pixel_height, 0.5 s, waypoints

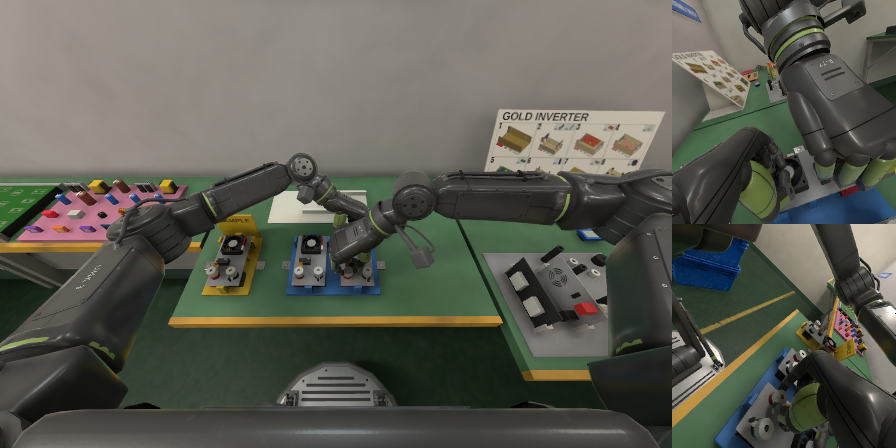R 27 449 241, 0 100 0, -99 0 -17, 6, tips 15 31 124, 16 60 125, 7 44 69, -10 40 61, -21 39 55. L 52 461 323, 14 90 -40, -99 13 -6, 0, tips 18 -38 106, 19 -56 108, 6 -44 74, -10 -40 66, -21 -39 60. Base. Head 0 50. Camera 502, 0 77 64, 100 0 0

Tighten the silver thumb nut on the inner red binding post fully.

R347269054500579500494t502512497i502489496m500500496r500501496l500502496 L355244035500500500502t495505504i500500500m500500500r500500500l500500500 B500500500
